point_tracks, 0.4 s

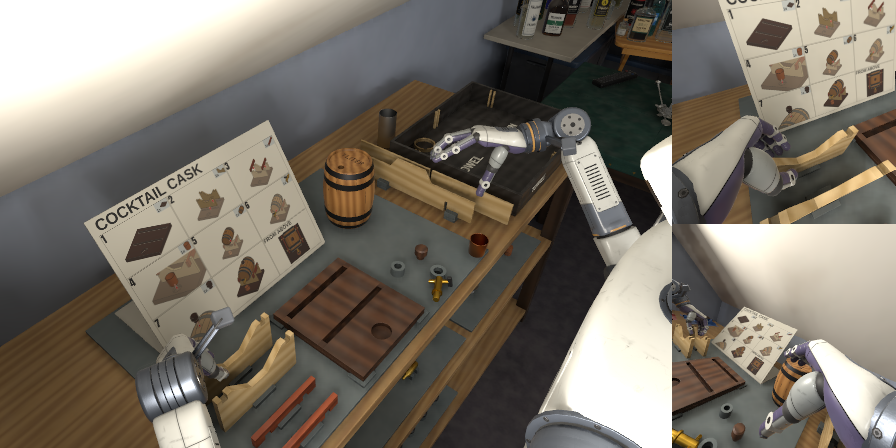R 246 -100 1047, -61 72 34, -79 -57 -22, 96, tips 15 -12 123, 21 106 124, 4 106 125, -13 107 122, -28 104 102. L -204 235 873, 36 44 82, 75 40 -54, 29, tips 15 -25 124, 21 -69 126, 4 -69 126, -12 -70 122, -27 -72 109. Camera 1653, 0 -75 -66
0: (501.6, 126.0, 1.006)
1: (479.7, 189.7, 1.060)
2: (436.7, 155.4, 1.034)
3: (0.015, -0.012, 0.123)
4: (0.021, 0.106, 0.124)
5: (0.004, 0.106, 0.125)
6: (-0.013, 0.107, 0.122)
7: (-0.028, 0.104, 0.102)
10: (167.9, 346.6, 0.774)
11: (222.0, 372.4, 0.860)
12: (203.6, 356.4, 0.886)
13: (0.015, -0.025, 0.124)
14: (0.021, -0.069, 0.126)
15: (0.004, -0.069, 0.126)
16: (-0.012, -0.070, 0.122)
17: (-0.027, -0.072, 0.109)

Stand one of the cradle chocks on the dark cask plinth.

0: (501.6, 126.0, 1.006)
1: (479.7, 189.7, 1.059)
2: (436.7, 155.4, 1.034)
10: (180.6, 352.0, 0.800)
11: (231.9, 376.4, 0.886)
12: (213.6, 360.7, 0.912)
15: (0.004, -0.070, 0.126)
